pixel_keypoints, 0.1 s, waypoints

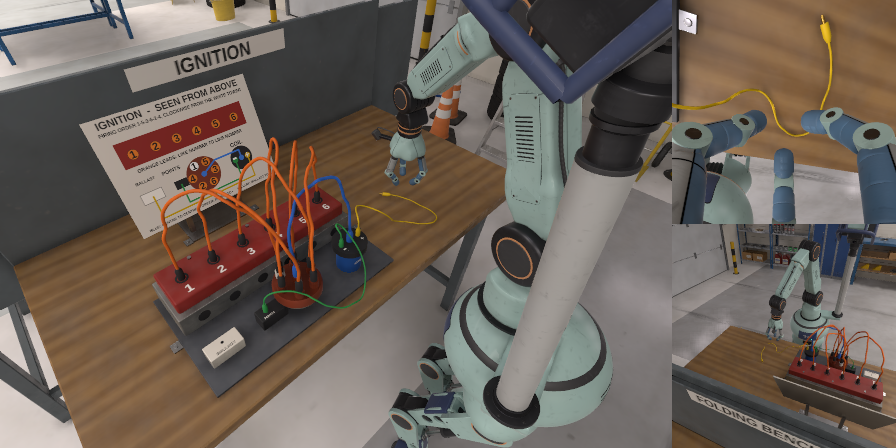R 191 -130 1046, 5 67 74, 87 -39 30, 34, tips 0 -25 147, 22 12 146, -21 12 147. Base. Camera 1621, 1 -72 -69

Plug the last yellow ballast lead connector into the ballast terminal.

R568373535554429533574422527t500500500i500500501m500500500 B500500500
